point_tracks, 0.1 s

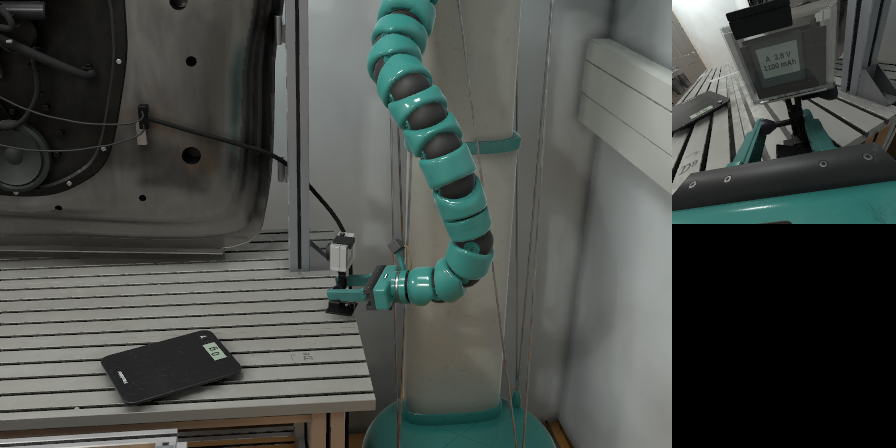R 3 131 1763, -94 4 33, 29 -39 87, 50. Camera 883, 1 -92 -40
0: (393.1, 286.1, 1.723)
1: (331.5, 294.8, 1.733)
2: (341.4, 279.2, 1.793)

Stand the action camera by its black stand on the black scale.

0: (393.0, 286.1, 1.723)
1: (332.1, 293.8, 1.736)
2: (340.7, 280.5, 1.789)
